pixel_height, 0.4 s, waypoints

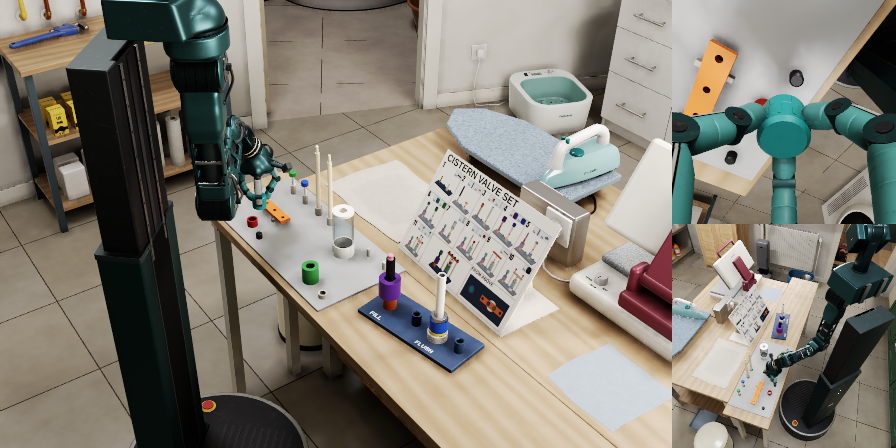R -224 1299 1952, -1 100 1, -82 0 -57, 30, tips 0 -24 151, 20 12 151, -20 12 151. Base. Camera 1431, -1 58 81, 100 1 0

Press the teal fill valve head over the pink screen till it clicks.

R289202169499537500485t500528484i465480474m535480475 B500500500
